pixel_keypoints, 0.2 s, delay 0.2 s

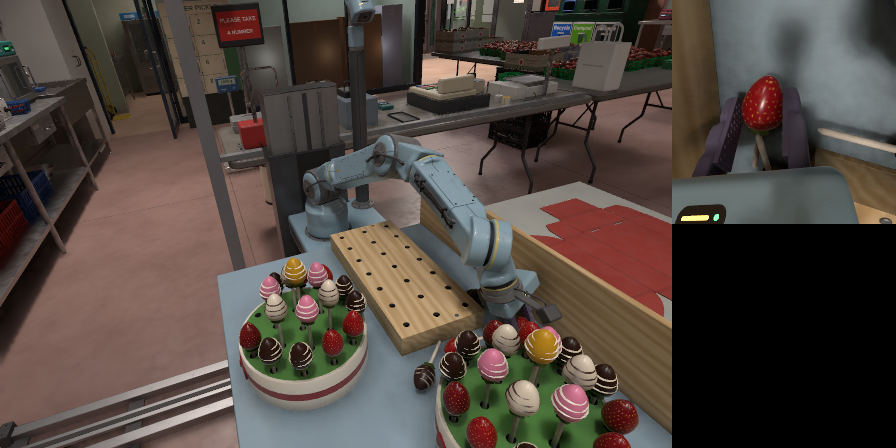R 333 197 684, 42 85 31, -73 52 -44, 35. Base. Camera 556, -7 -87 -50

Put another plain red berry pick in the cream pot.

R664574480693639478679666481 B500500500
